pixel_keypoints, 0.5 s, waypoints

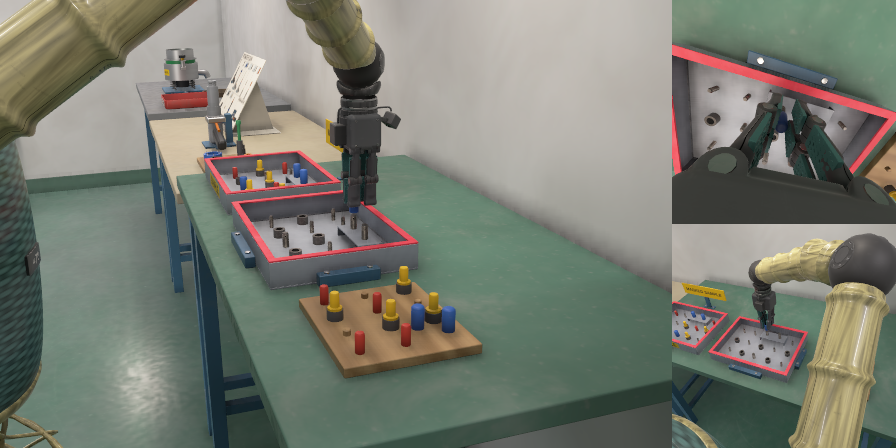R 42 -53 1254, 2 95 32, 29 30 -91, 16. Camera 428, -2 -95 -31

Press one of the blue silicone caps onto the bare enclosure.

R522365503518459505526468501
